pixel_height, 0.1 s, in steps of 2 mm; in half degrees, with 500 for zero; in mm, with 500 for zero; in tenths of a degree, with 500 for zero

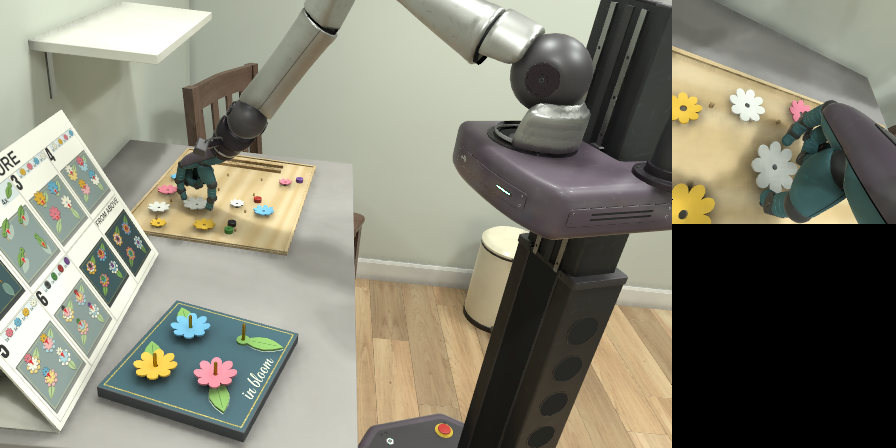R -235 584 1129, 0 100 0, -87 0 49, 35, tips 15 13 124, 15 81 125, 7 43 74, -10 41 66, -21 39 59. Base. Camera 1429, 5 48 88, 99 -11 0

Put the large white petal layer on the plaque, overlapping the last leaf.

R196200421499500500501t500500500i500500500m500500500r500500500l500500500 B500500500
